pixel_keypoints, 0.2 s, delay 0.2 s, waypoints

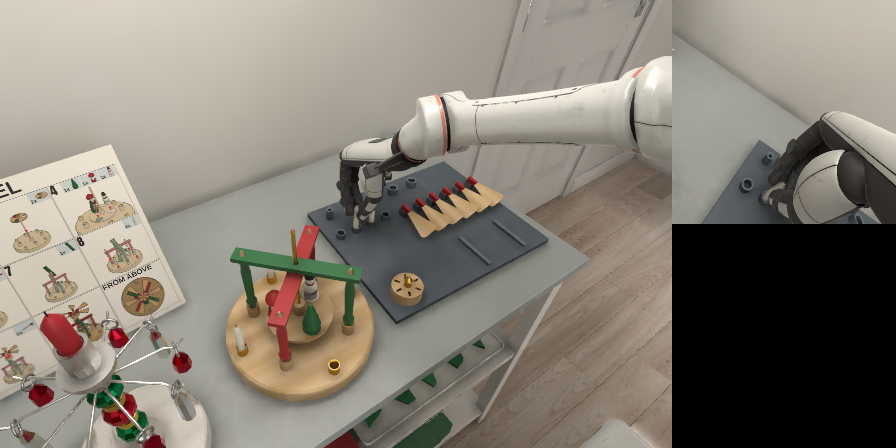R 45 -31 864, -7 73 68, -55 -60 58, 0, tips 21 54 176, 34 77 178, 9 73 177, -14 57 85, -30 57 77. Base. Camera 644, 1 -73 -68

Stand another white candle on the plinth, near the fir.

R530381453527464455519454460t500504499i499496499m501499500r499501499l500500500 B500500500
